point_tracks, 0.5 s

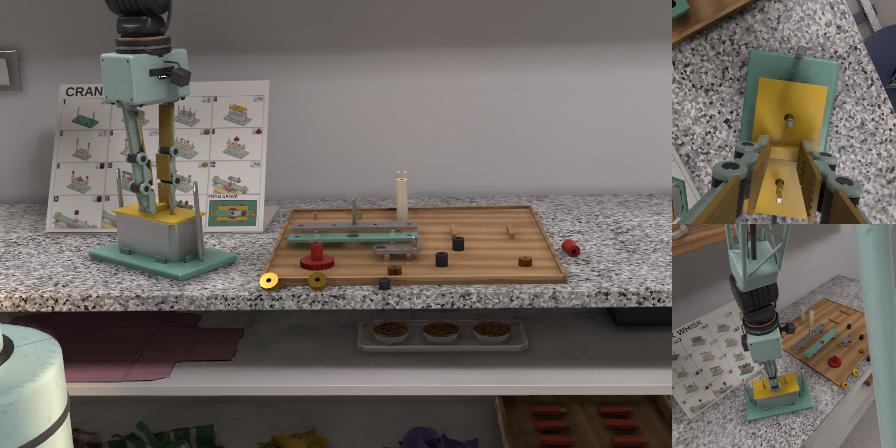R -301 -47 1600, 4 96 27, -63 23 -74, 31. Base. Camera 492, -3 -96 -27
0: (149.5, 124.2, 1.568)
1: (167.2, 192.0, 1.618)
2: (143.9, 198.3, 1.581)
base: (0.000, 0.000, 0.000)

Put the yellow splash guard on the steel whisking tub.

0: (149.4, 124.8, 1.568)
1: (170.6, 191.6, 1.624)
2: (140.3, 199.9, 1.575)
